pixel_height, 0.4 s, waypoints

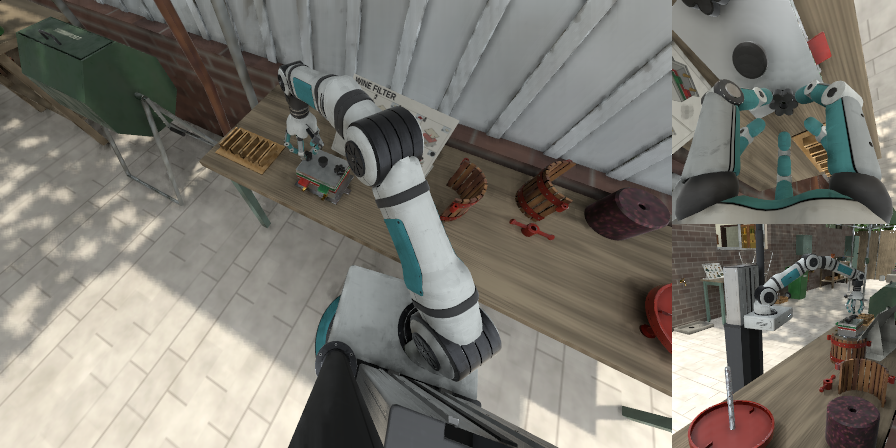R -110 623 609, 0 100 0, -92 0 40, 54, tips 0 -36 146, 34 -12 146, 22 28 146, -20 28 146, -33 -10 146. Base. Camera 778, 0 90 43, 100 0 0

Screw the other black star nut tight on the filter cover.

R304144172500500500501t500500500i500501501m499501501r499501501l500499500 B500500500
